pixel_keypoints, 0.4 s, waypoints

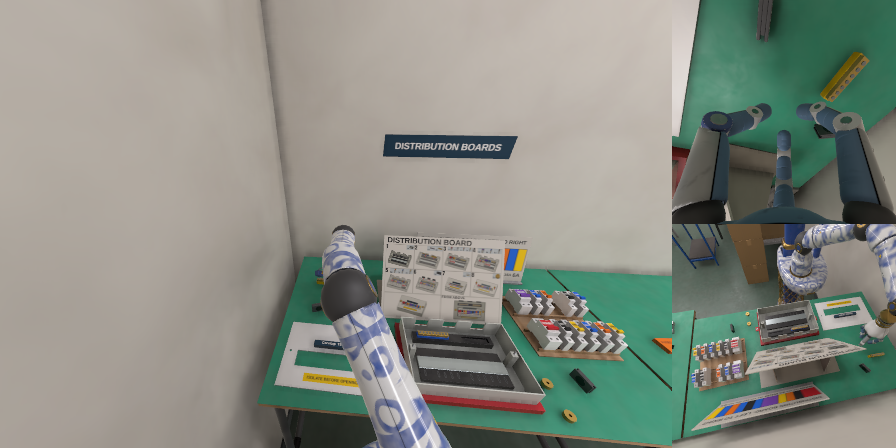R 23 233 862, 0 77 63, 10 -63 77, 33, tips 0 -25 146, 21 13 146, -21 12 146. Base. Camera 720, 0 -86 -51

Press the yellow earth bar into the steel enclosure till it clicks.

R491549576491579596492566577t500500500i500500500m500500500 B500500500
